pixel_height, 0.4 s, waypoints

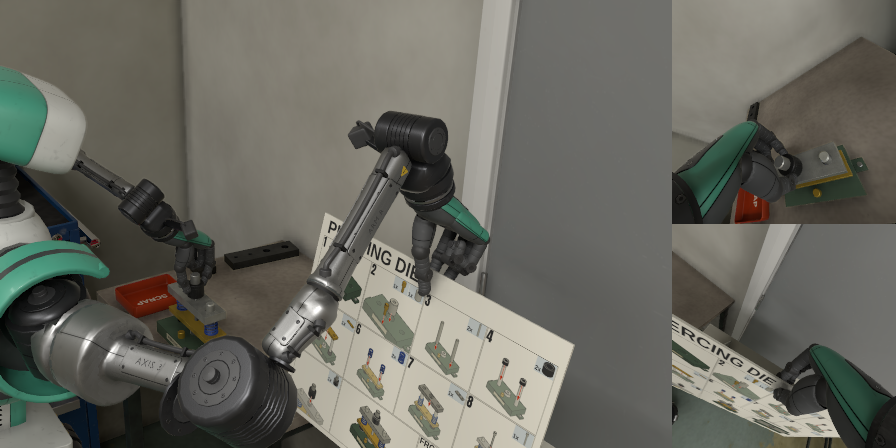R 138 504 930, -14 98 -12, 79 18 59, 0, tips 16 39 124, 25 50 126, 7 51 124, -10 43 56, -22 42 51. L -235 775 1405, -1 100 1, -63 0 -77, 14, tips 15 -26 124, 15 -66 125, 7 -44 67, -10 -40 59, -21 -40 54. Base. Camera 907, 2 42 91, 100 -4 0

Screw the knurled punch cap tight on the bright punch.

R429282405t509536480i492479489m497486491r500499500l501499501 L194282132499594500486t501483495i502516495m500500497r500500499l500499498 B500500500
